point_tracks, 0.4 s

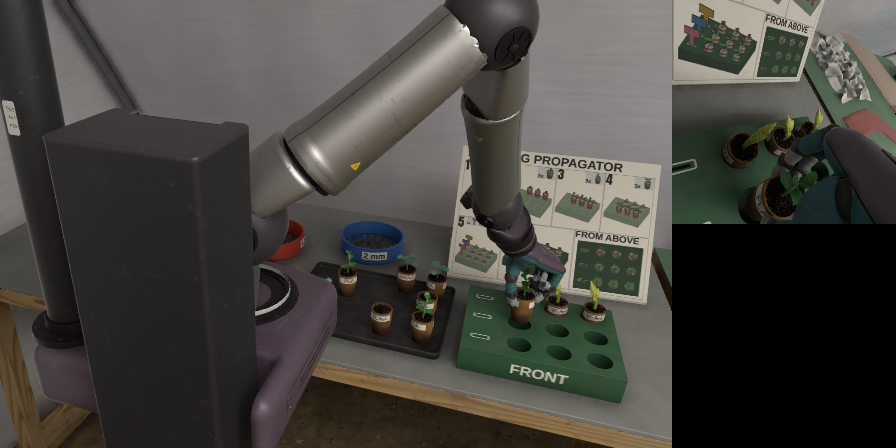R 341 131 1017, -3 90 44, 92 -15 37, 33, tips 15 21 124, 24 69 125, 6 69 125, -10 43 56, -22 42 51. Base. Camera 662, 3 -90 -44
0: (536.2, 236.8, 0.964)
1: (512.0, 298.6, 1.007)
2: (535.1, 292.8, 1.027)
3: (0.015, 0.021, 0.124)
4: (0.024, 0.069, 0.125)
5: (0.006, 0.069, 0.125)
6: (-0.010, 0.043, 0.056)
7: (-0.022, 0.042, 0.051)
base: (0.000, 0.000, 0.000)

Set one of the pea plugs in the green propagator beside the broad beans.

0: (532.9, 253.4, 0.979)
1: (512.4, 312.8, 1.025)
2: (529.0, 308.4, 1.039)
3: (0.017, 0.036, 0.121)
4: (0.023, 0.061, 0.123)
5: (0.006, 0.063, 0.123)
7: (-0.021, 0.042, 0.051)
